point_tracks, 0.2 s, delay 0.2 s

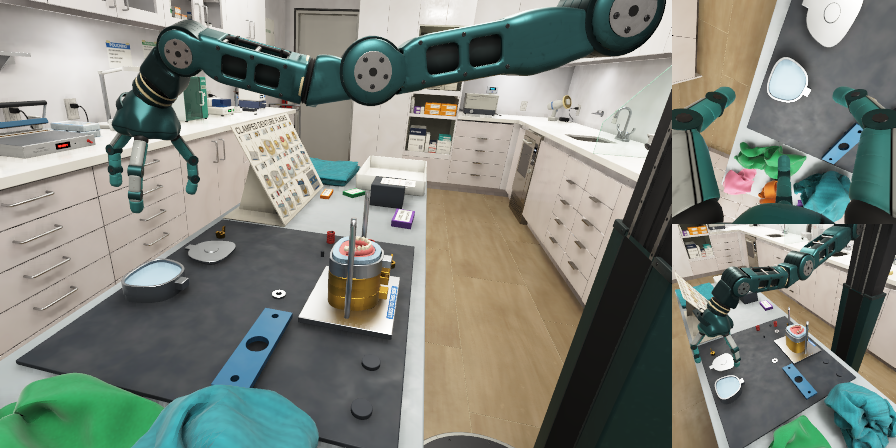R -319 -59 628, -17 91 37, 93 27 -24, 124, tips 0 -70 153, 61 35 153, -61 35 152. Base. Camera 1287, 5 -92 -38
0: (147.2, 116.4, 0.584)
1: (114.7, 177.8, 0.645)
2: (183.3, 199.1, 0.611)
3: (0.000, -0.070, 0.153)
4: (0.061, 0.035, 0.153)
5: (-0.061, 0.035, 0.152)
base: (0.000, 0.000, 0.000)

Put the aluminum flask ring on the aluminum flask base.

0: (149.6, 135.2, 0.595)
1: (117.2, 193.8, 0.656)
2: (185.0, 215.7, 0.622)
3: (0.000, -0.071, 0.152)
5: (-0.061, 0.036, 0.152)
